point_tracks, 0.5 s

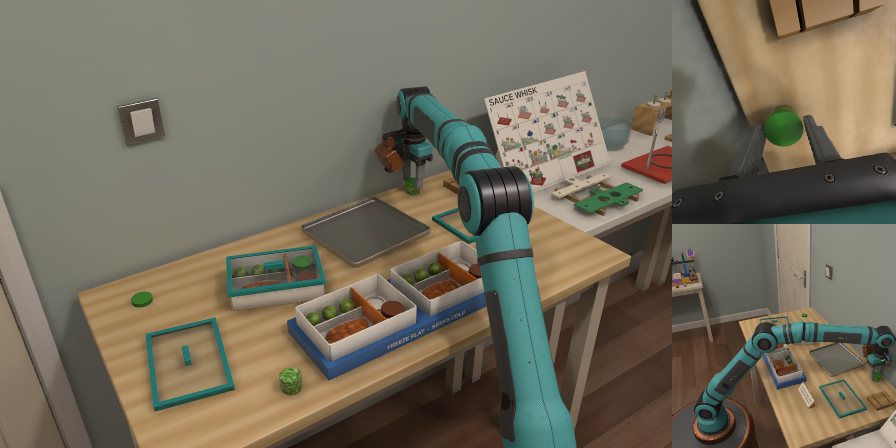R 216 -123 1712, 4 86 51, 49 43 -76, 48. Base. Camera 812, -4 -86 -51
0: (412.9, 139.3, 1.650)
1: (404.9, 174.6, 1.738)
2: (419.2, 183.6, 1.686)
base: (0.000, 0.000, 0.000)

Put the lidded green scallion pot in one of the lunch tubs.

0: (413.1, 139.1, 1.651)
1: (405.7, 174.8, 1.736)
2: (418.8, 183.0, 1.688)
